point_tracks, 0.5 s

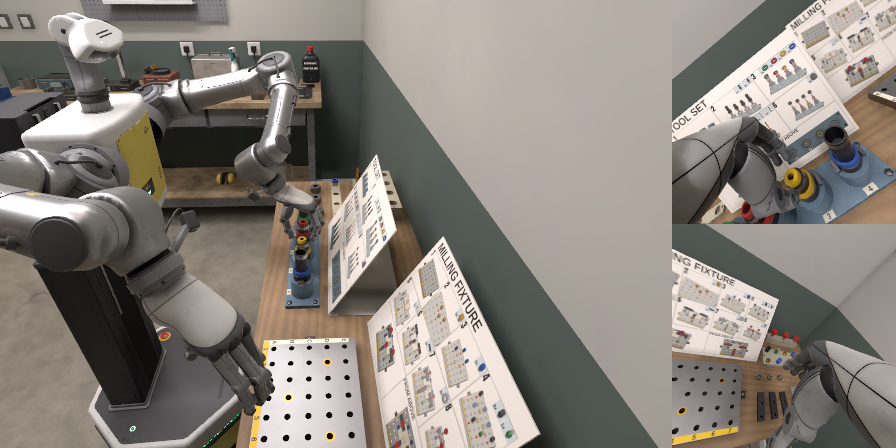R -145 192 511, -1 84 55, 86 28 -42, 104, tips 9 -10 133, 25 112 135, 7 113 135, -11 113 131. L -93 28 1045, 0 84 55, -100 2 -3, 41, tips 14 -23 134, 25 -79 135, 7 -80 135, -11 -77 131. Base. Camera 735, 0 -84 -55
0: (211.1, 302.0, 0.445)
1: (193.8, 347.4, 0.537)
2: (262.6, 388.7, 0.485)
3: (0.009, -0.010, 0.133)
4: (0.025, 0.112, 0.135)
5: (0.007, 0.113, 0.135)
6: (-0.011, 0.113, 0.131)
10: (298.6, 194.7, 0.979)
11: (289.7, 233.5, 1.044)
12: (312.0, 233.1, 1.046)
13: (0.014, -0.023, 0.134)
14: (0.025, -0.079, 0.135)
15: (0.007, -0.080, 0.135)
16: (-0.011, -0.077, 0.131)
base: (0.000, 0.000, 0.000)

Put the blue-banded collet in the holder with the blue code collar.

0: (210.9, 301.3, 0.445)
1: (193.8, 346.8, 0.537)
2: (262.5, 388.0, 0.485)
10: (305.0, 165.2, 1.027)
11: (294.8, 204.3, 1.090)
12: (318.7, 203.4, 1.095)
13: (0.013, -0.019, 0.134)
14: (0.025, -0.083, 0.135)
15: (0.007, -0.083, 0.135)
16: (-0.011, -0.084, 0.131)
